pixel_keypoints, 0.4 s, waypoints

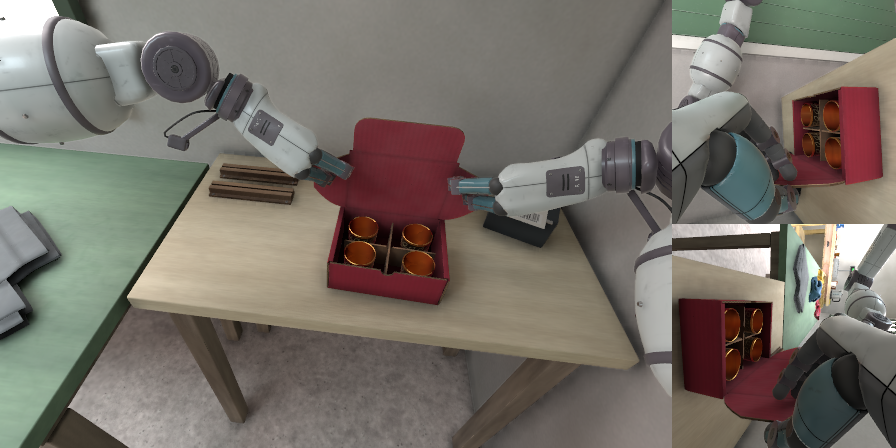R 230 -57 558, -25 -14 96, -95 20 -22, 33, tips 21 26 154, 30 73 155, 6 87 155. L -14 -94 582, 54 13 83, -66 -55 51, 10, tips 21 -40 153, 30 -65 153, 6 -77 154. Base. Camera 522, 3 -71 -70

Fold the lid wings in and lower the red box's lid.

R684462477646451481619454491t500503500i500492500 L460403458493422474502430487t500492498i500502500m500503499 B500500500
